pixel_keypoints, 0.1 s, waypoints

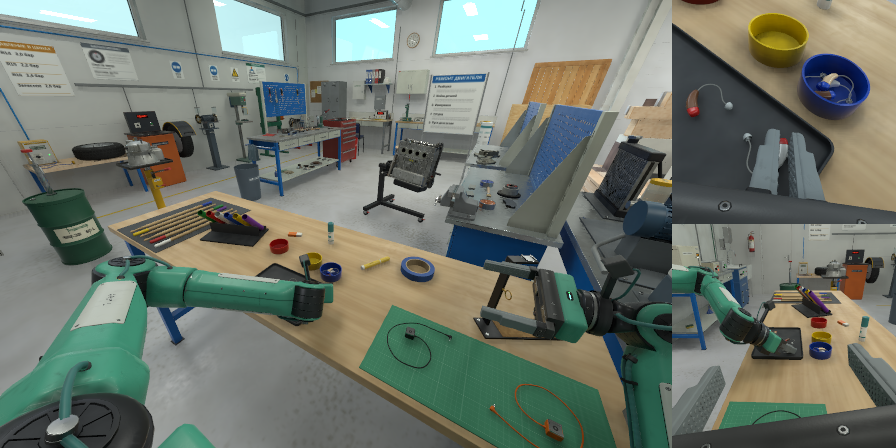R 290 119 455, -87 -16 46, 47 -56 69, 110. L -63 200 749, 0 13 99, 100 -1 1, 9. Camera 545, 0 -89 -47

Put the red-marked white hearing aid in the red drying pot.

R736623499651635499653558499 L475604500482594500476594500
